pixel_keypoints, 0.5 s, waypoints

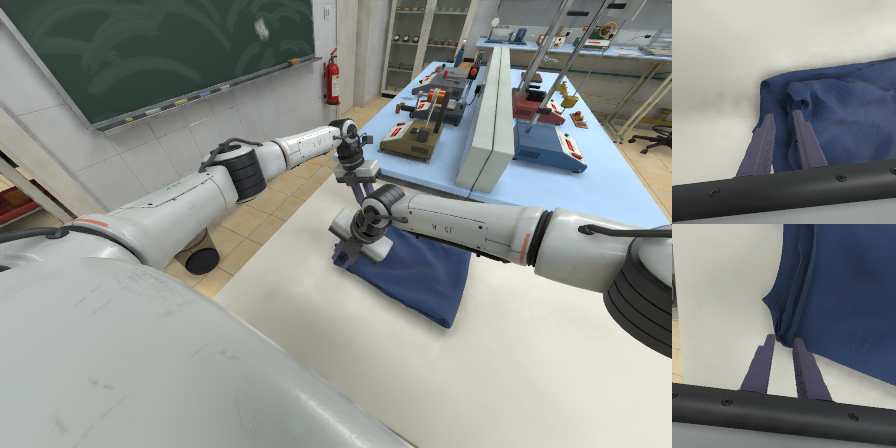R 15 94 599, -26 48 84, 80 59 -9, 26. L 110 -47 722, 36 72 60, 78 11 -61, 25. Base. Head 32 46. Camera 1334, 0 -70 -72

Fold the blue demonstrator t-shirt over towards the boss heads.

R523510411497533427515552424 L519410457537461459522460468 B500500500
